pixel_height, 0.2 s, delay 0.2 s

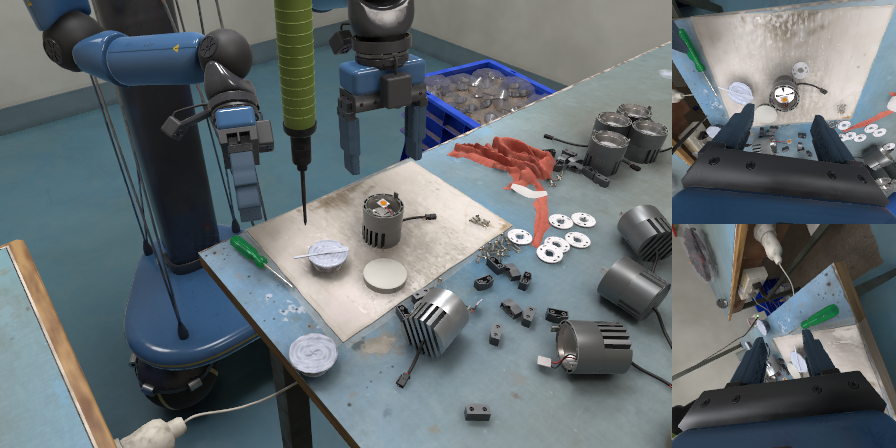R -118 411 548, 18 62 -77, -12 79 61, 50. L 60 357 585, 5 99 -13, 92 0 38, 80. Camera 490, 0 63 78, 100 1 0

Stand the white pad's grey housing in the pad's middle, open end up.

done
